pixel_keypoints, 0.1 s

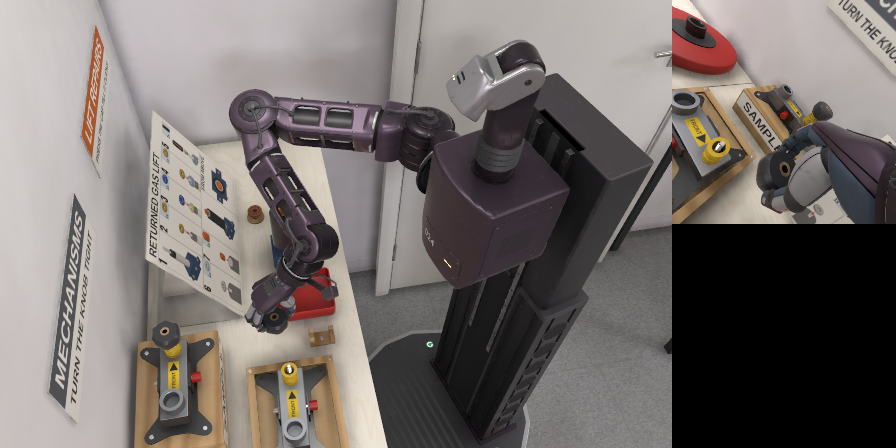R -117 182 1157, 0 61 79, -91 33 -25, 44, tips 12 10 104, 20 66 105, 5 67 105, -8 35 48, -18 35 43. Base. Camera 1190, -1 -62 -78

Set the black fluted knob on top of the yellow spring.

R440627478458666479434683481t502525495i499487498m500487497r500500500l500499501 B500500500
